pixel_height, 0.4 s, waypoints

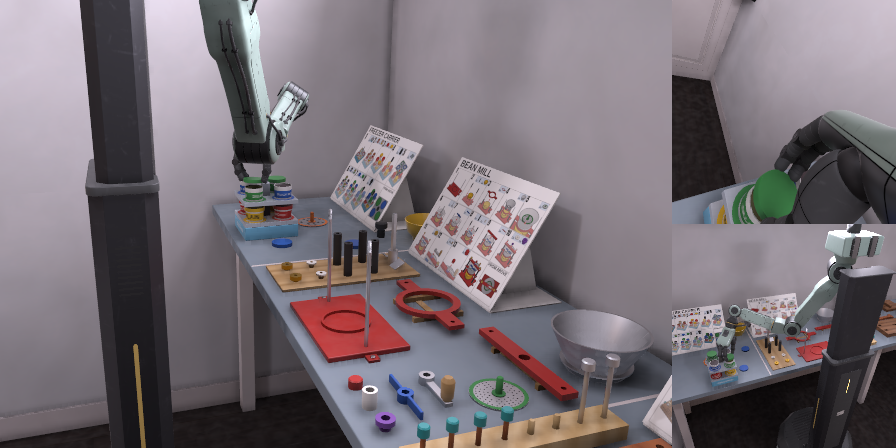R -231 415 1834, 0 100 0, -88 0 48, 53, tips 19 20 149, 31 92 150, 8 92 150, -14 50 71. Base. Camera 600, 1 29 96, 100 -2 0

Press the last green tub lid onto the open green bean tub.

R253180169500500500485t500505500i500497500m500497500r500500500
